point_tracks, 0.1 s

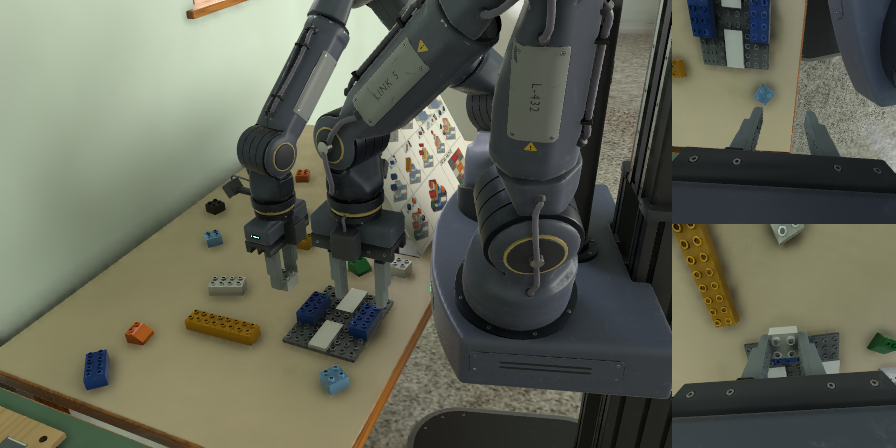R -86 85 1007, 7 86 50, 50 -46 73, 30. L 34 91 808, 7 87 49, 89 17 -43, 48. Base. Camera 639, -7 -87 -49
0: (274.4, 211.2, 0.947)
1: (274.6, 282.6, 0.988)
2: (291.5, 266.6, 1.025)
10: (355.6, 212.3, 0.749)
11: (384.1, 297.0, 0.793)
12: (337.6, 285.8, 0.822)
base: (0.000, 0.000, 0.000)

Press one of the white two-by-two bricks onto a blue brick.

0: (293.2, 221.9, 0.929)
1: (297.9, 289.0, 0.981)
2: (304.1, 282.2, 0.996)
10: (356.0, 212.6, 0.749)
11: (384.3, 297.4, 0.793)
12: (337.7, 286.2, 0.822)
